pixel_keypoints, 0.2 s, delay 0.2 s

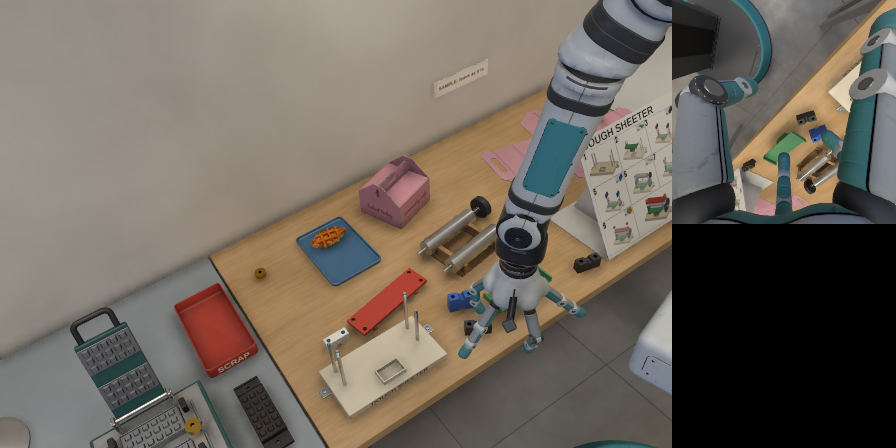R 317 176 1032, 13 72 68, -29 -63 72, 102, tips 0 -58 146, 111 -36 131, 35 48 146, -35 48 146, -113 -37 129. Base. Camera 1846, -13 -72 -69

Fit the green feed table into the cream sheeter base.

R677552598689640602655587581t500506500i502499498m494492500r506492500l500500500 B500500500
